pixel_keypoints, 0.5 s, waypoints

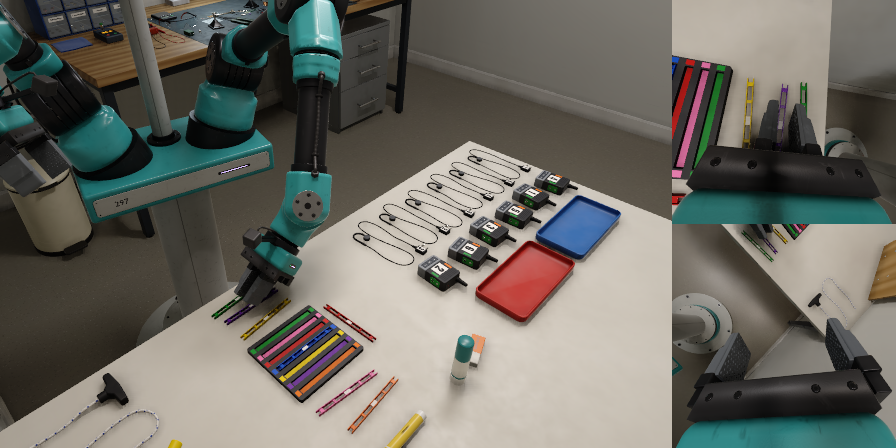R -443 -75 763, 53 77 35, 13 34 -93, 94. L -158 127 915, -54 84 -4, -71 -43 56, 17. Camera 698, -1 -79 -61

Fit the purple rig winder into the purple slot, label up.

R150324500 L449526507407601507419616507
